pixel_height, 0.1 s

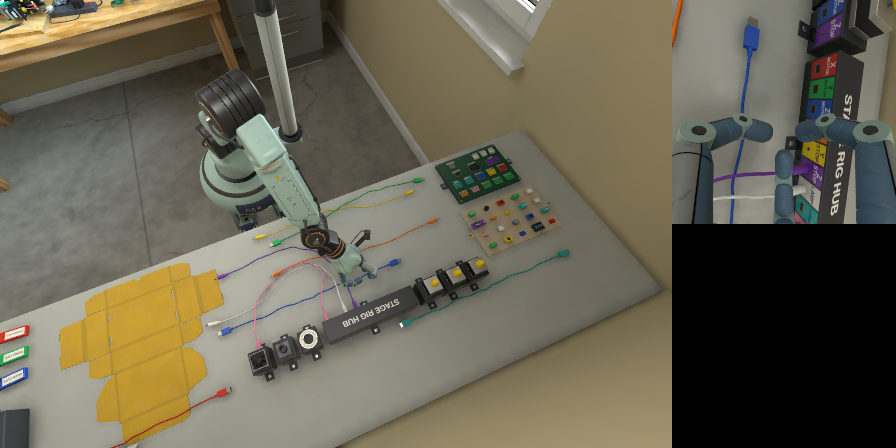R 50 944 287, 55 80 -24, 0 -29 -96, 25, tips 0 -20 132, 18 10 132, -18 11 133. Base. Camera 1019, -4 90 44, 100 4 0

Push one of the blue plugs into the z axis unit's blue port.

R368272074500482501501t500500500i500500500m499500500 B500500500
